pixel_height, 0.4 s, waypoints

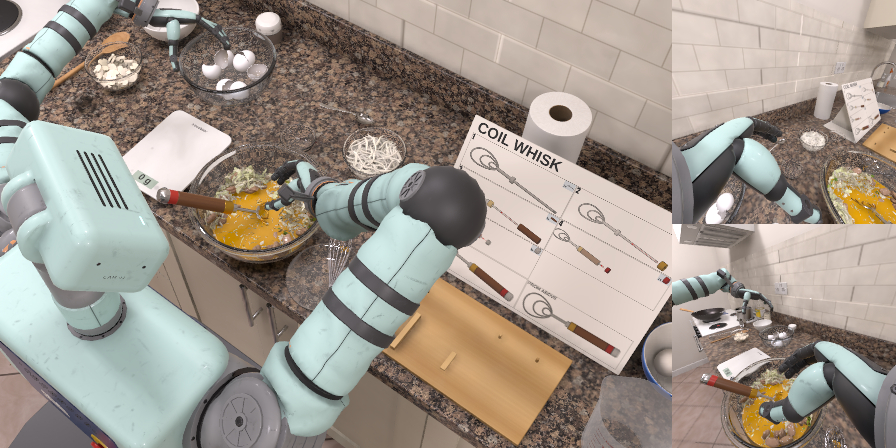R -123 941 740, -73 67 13, 17 0 98, 45, tips 13 11 104, 17 68 105, 4 68 105. L -275 927 1054, 41 68 -60, -83 0 -56, 81, tips 13 15 101, 17 -93 102, 4 -94 103. Base. Camera 1197, -2 81 58, 100 2 0

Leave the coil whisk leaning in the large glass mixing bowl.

done
